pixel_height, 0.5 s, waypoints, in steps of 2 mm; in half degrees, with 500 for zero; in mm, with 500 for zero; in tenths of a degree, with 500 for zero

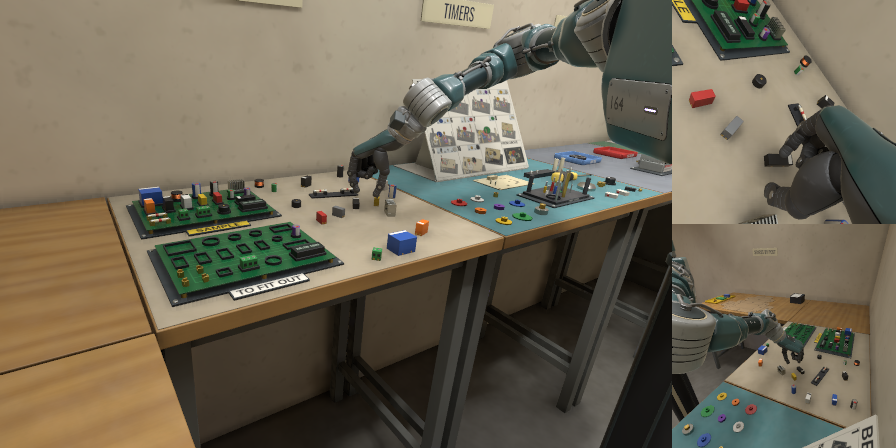R 82 278 889, -1 100 0, -87 -1 49, 18, tips 15 23 124, 15 70 125, 7 43 74, -10 40 66, -22 39 59. Base. Camera 1178, 2 38 93, 100 -5 0

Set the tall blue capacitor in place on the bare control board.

R393180447501492499499t500500500i500499500m500500500r500500499l500500500 B500500500
